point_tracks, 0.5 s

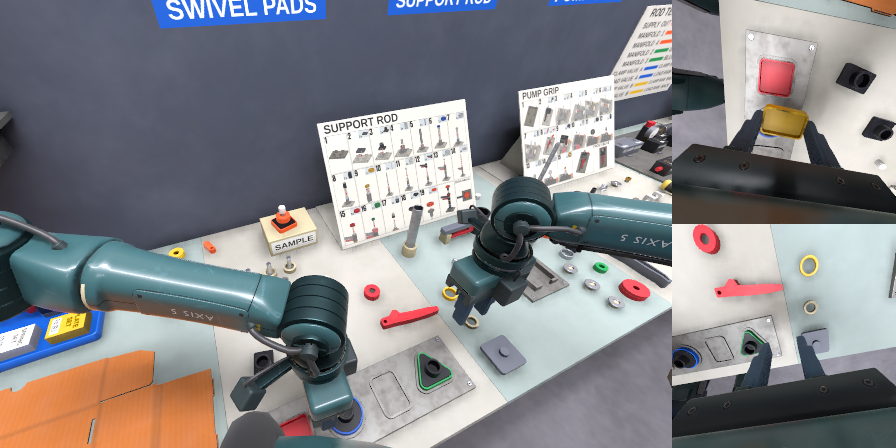R 220 142 495, 0 77 64, 91 -27 31, 35. L -22 246 434, -1 76 65, -33 -62 71, 56. Base. Camera 537, 0 -76 -65
0: (494.8, 259.2, 0.418)
1: (456.8, 316.2, 0.487)
2: (483.1, 304.1, 0.504)
10: (317.2, 355.9, 0.356)
11: (312.3, 369.6, 0.462)
12: (328.1, 424.7, 0.407)
base: (0.000, 0.000, 0.000)

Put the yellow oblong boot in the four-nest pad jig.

0: (494.9, 259.3, 0.418)
1: (456.8, 316.3, 0.487)
2: (483.1, 304.2, 0.504)
10: (392.7, 346.4, 0.381)
11: (371.5, 364.7, 0.483)
12: (393.6, 407.6, 0.437)
